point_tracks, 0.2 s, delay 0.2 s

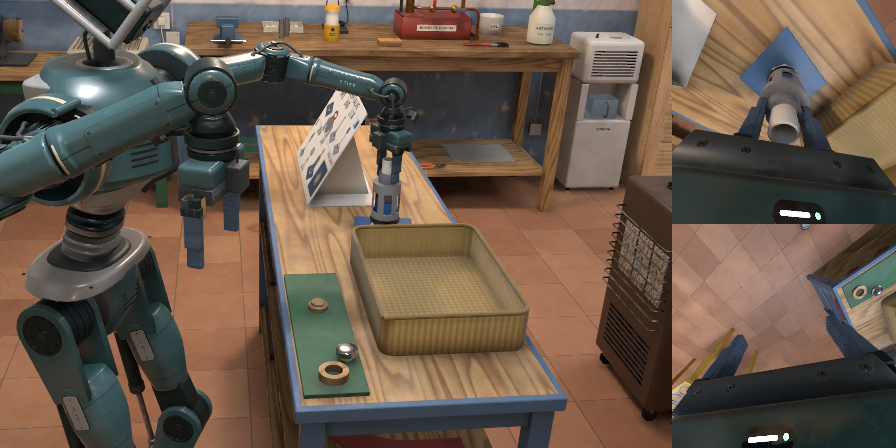R -162 21 1109, -4 91 41, 27 -39 88, 110. L 130 -123 2071, -3 91 42, 56 36 -74, 45. Base. Camera 899, 4 -91 -41
0: (211.3, 153.3, 1.059)
1: (193.1, 259.4, 1.051)
2: (231.7, 219.7, 1.166)
10: (390.1, 127.3, 2.021)
11: (395.2, 177.7, 2.047)
12: (379.3, 169.4, 2.096)
base: (0.000, 0.000, 0.000)

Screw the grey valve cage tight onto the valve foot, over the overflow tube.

0: (212.2, 153.1, 1.060)
1: (193.9, 259.1, 1.052)
2: (232.4, 219.5, 1.166)
10: (389.5, 129.4, 2.023)
11: (383.9, 179.2, 2.050)
12: (388.8, 171.5, 2.098)
